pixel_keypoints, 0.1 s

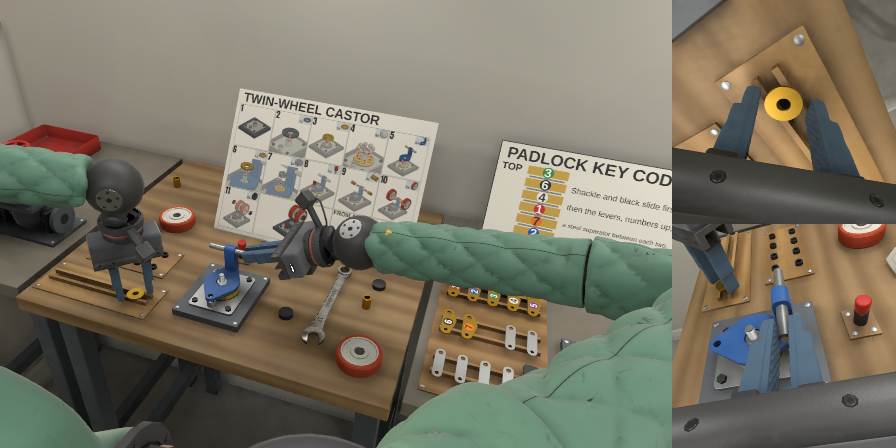R -149 53 947, -90 11 41, 30 -52 80, 9. L -355 115 941, -6 83 56, -89 21 -41, 38. Base. Camera 665, 6 -83 -56

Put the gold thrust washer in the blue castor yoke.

R475534500413549502418537498 L288513500287600504311591496 B500500500
